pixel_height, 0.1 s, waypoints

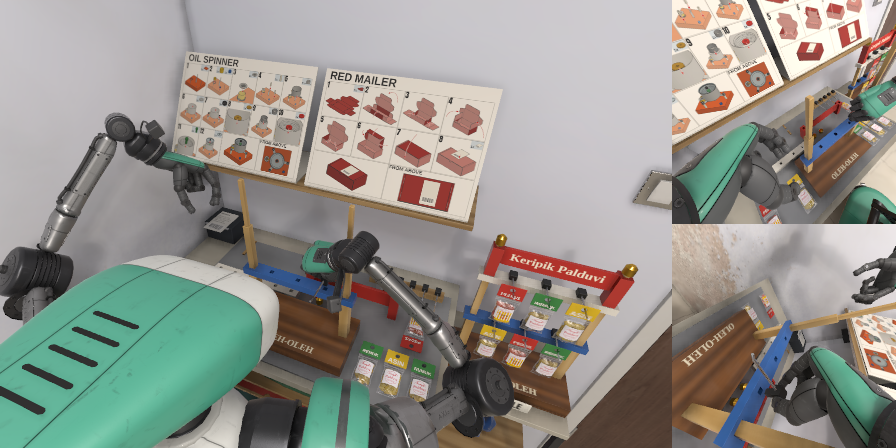R -13 596 603, 18 87 46, -93 1 36, 6, tips 15 31 124, 16 58 125, 7 45 63, -10 43 56, -22 42 51. L -298 445 680, 26 91 -34, -61 -12 -78, 44, tips 15 -17 125, 23 -77 126, 6 -76 126, -10 -40 66, -21 -39 60. Base. Camera 841, 2 59 81, 100 -3 0

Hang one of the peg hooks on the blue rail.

R323276245501500502494t502518494i503483493m500500500r500500500l500500500 L202203396500500500499t500500500i500500500m500500500r500500500l500500500 B500500500
